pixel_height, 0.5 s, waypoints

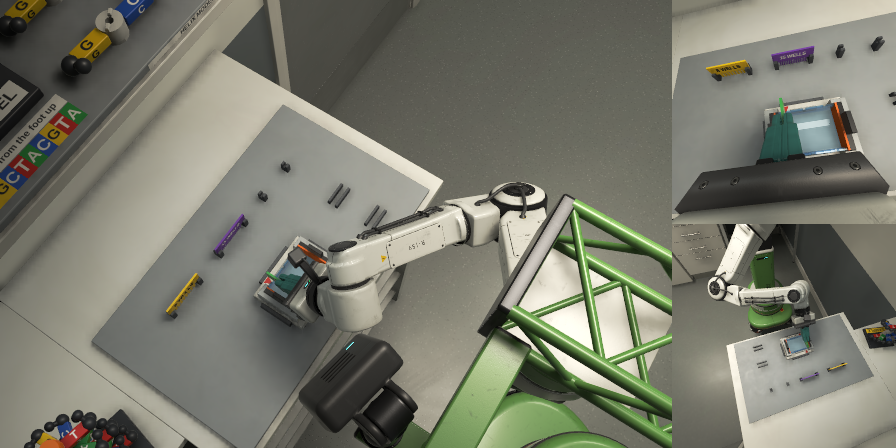R -103 1203 370, -56 73 38, 55 -1 83, 3. Base. Camera 1303, -1 93 38, 100 1 0

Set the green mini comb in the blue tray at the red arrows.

R285285088500500500497 B500500500
